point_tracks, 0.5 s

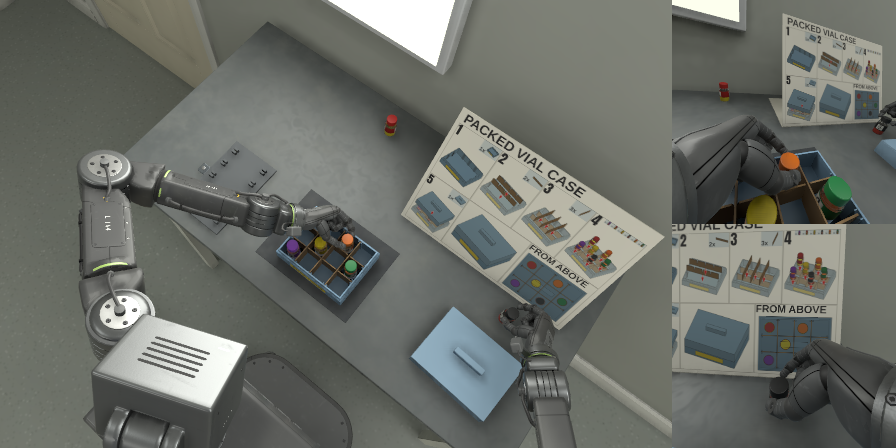R 365 185 1041, -38 -21 90, 81 -55 21, 19, tips 13 17 105, 13 61 105, 5 36 62, -8 34 55, -18 33 50. L 23 32 1097, 61 68 42, -62 73 -29, 11, tips 13 -22 104, 13 -55 105, 6 -38 53, -8 -36 47, -18 -35 43. Base. Camera 1093, 0 -37 -93
0: (558.4, 337.6, 0.933)
1: (505.9, 319.0, 1.036)
2: (519.8, 307.9, 1.045)
3: (0.013, 0.017, 0.105)
4: (0.013, 0.061, 0.105)
5: (0.005, 0.036, 0.062)
6: (-0.008, 0.034, 0.055)
7: (-0.018, 0.033, 0.050)
10: (310.6, 199.0, 1.047)
11: (341.0, 243.0, 1.092)
12: (349.9, 232.3, 1.101)
13: (0.013, -0.022, 0.104)
14: (0.013, -0.055, 0.105)
15: (0.006, -0.038, 0.053)
16: (-0.008, -0.036, 0.047)
17: (-0.018, -0.035, 0.043)
base: (0.000, 0.000, 0.000)

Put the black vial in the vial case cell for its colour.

0: (557.8, 337.8, 0.932)
1: (509.4, 316.2, 1.039)
2: (516.7, 310.6, 1.043)
3: (0.013, 0.026, 0.105)
4: (0.013, 0.052, 0.105)
10: (308.5, 196.6, 1.041)
11: (338.4, 242.4, 1.084)
12: (349.8, 228.4, 1.096)
13: (0.013, -0.015, 0.104)
14: (0.013, -0.063, 0.105)
15: (0.006, -0.038, 0.054)
16: (-0.008, -0.035, 0.048)
17: (-0.018, -0.035, 0.044)
